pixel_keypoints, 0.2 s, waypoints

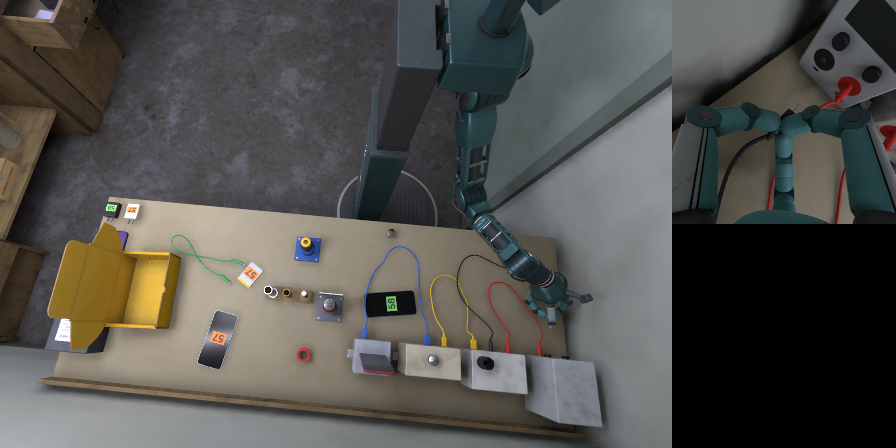R 632 281 986, 30 86 42, -95 33 0, 5, tips 0 -13 137, 5 3 133, -12 7 137. Base. Camera 1072, 1 -30 -95

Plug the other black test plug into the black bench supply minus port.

R712610505718657495713659497t500508494i498499501m511491489 B500500500
